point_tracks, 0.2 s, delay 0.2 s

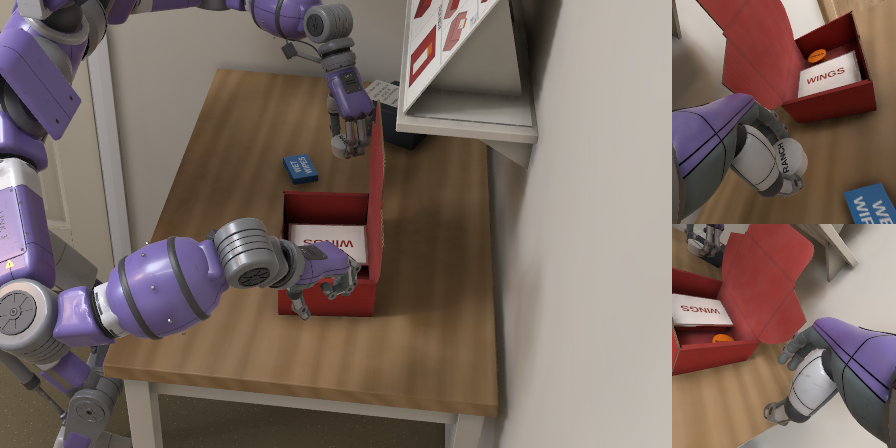R -18 107 1395, 12 68 72, 76 -53 37, 53, tips 15 13 125, 24 81 125, 6 81 126, -10 41 66. L 16 -149 1797, -4 78 63, -49 -57 67, 40, tips 15 -18 124, 24 -73 125, 7 -73 125, -10 -42 56. Base. Camera 1892, 4 -78 -63
0: (310.9, 241.6, 1.309)
1: (302.7, 311.5, 1.382)
2: (341.8, 283.3, 1.409)
3: (0.015, 0.013, 0.125)
4: (0.024, 0.081, 0.125)
5: (0.006, 0.081, 0.126)
6: (-0.010, 0.041, 0.066)
10: (346.9, 86.8, 1.722)
11: (335.8, 134.5, 1.817)
12: (351.8, 151.1, 1.777)
13: (0.015, -0.018, 0.124)
14: (0.024, -0.073, 0.125)
15: (0.007, -0.073, 0.125)
16: (-0.010, -0.042, 0.056)
base: (0.000, 0.000, 0.000)

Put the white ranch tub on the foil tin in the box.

0: (311.0, 241.4, 1.309)
1: (302.8, 311.3, 1.382)
2: (341.8, 283.1, 1.409)
3: (0.015, 0.012, 0.125)
4: (0.024, 0.080, 0.125)
6: (-0.010, 0.040, 0.065)
10: (328.6, 93.4, 1.663)
11: (320.7, 144.3, 1.754)
12: (331.3, 157.7, 1.722)
13: (0.016, -0.029, 0.122)
14: (0.023, -0.068, 0.124)
15: (0.006, -0.067, 0.123)
16: (-0.010, -0.043, 0.056)
